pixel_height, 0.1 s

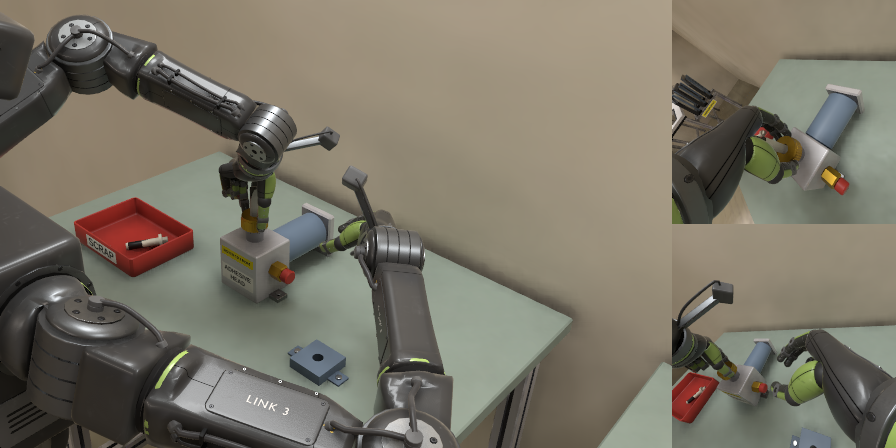R 29 578 920, -62 57 53, 65 0 76, 32, tips 15 23 124, 23 70 125, 7 70 125, -10 40 66, -21 39 60. L -104 616 1046, -2 100 1, 36 2 -93, 36, tips 16 -20 124, 24 -70 126, 6 -72 125, -10 -43 56, -22 -42 51. Base. Camera 755, 2 51 86, 100 -5 0

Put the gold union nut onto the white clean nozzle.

R336238177500500500499t500500500i500500500m500500500r500500499l500500500 L255214139499527500485t501478495i498510497m500509497r500500500l501501500 B500500500
